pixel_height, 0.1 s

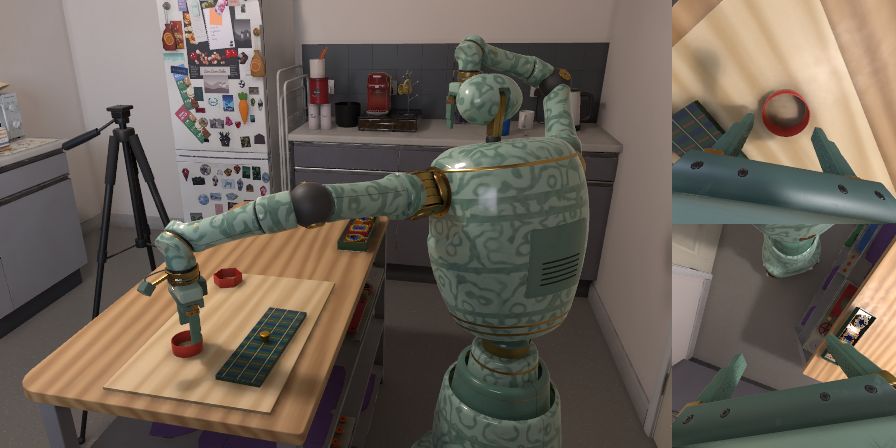R 393 301 1624, 0 100 0, -89 0 -46, 110. L -335 635 1012, 0 100 1, -52 -1 85, 79. Base. Camera 695, -1 36 93, 100 2 0

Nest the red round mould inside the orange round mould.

R465122394 L187328060499499501500 B500500500
